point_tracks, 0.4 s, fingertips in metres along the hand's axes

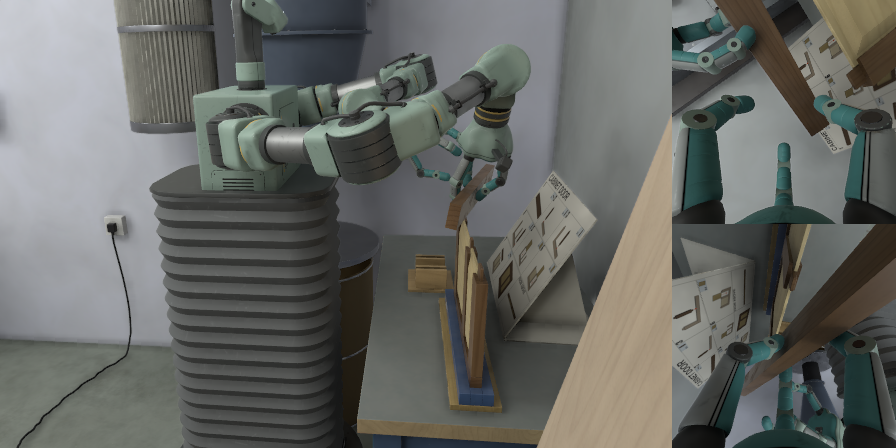R 263 -60 1047, -3 80 61, -91 -27 31, 41, tips 0 -7 147, 33 22 147, -32 21 147. L 250 -142 1174, 85 48 -22, -35 82 46, 76, tips 0 46 146, 39 -23 146, -40 -23 146. Base. Camera 600, -2 -95 -31
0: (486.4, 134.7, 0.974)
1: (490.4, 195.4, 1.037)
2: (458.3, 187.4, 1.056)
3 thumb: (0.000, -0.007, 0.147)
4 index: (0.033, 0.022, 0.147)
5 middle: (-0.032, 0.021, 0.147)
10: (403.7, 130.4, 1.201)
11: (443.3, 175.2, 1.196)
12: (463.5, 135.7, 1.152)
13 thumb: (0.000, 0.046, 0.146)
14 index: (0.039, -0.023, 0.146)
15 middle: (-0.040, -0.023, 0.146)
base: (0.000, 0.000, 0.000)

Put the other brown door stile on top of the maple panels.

0: (482.1, 144.1, 0.952)
1: (488.0, 202.9, 1.018)
2: (462.3, 201.7, 1.025)
3 thumb: (0.000, 0.013, 0.135)
4 index: (0.027, 0.003, 0.144)
5 middle: (-0.029, 0.004, 0.143)
10: (408.6, 119.0, 1.231)
11: (443.7, 164.7, 1.245)
12: (467.1, 128.9, 1.197)
14 index: (0.040, -0.023, 0.146)
